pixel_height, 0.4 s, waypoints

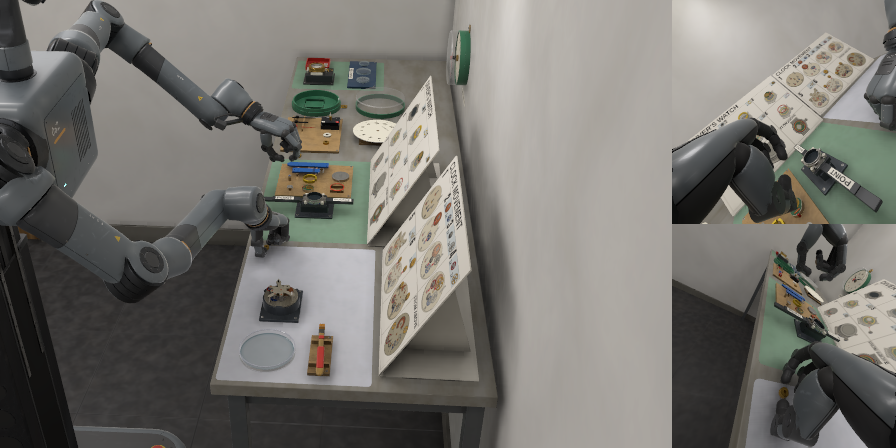R -154 1093 1558, 0 100 1, 46 -1 89, 11, tips 17 27 107, 26 65 109, 6 44 75, -13 40 67. L -114 978 1787, 35 93 -14, -86 37 35, 9, tips 17 -28 107, 26 -64 109, 6 -43 74, -13 -40 66. Base. Camera 1092, 0 55 84, 100 -1 0

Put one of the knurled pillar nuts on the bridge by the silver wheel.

R268249000500500500491t500505500i500492500m500500501r500500501 L288160114t500500500i500501500m500500500r500500500 B500500500
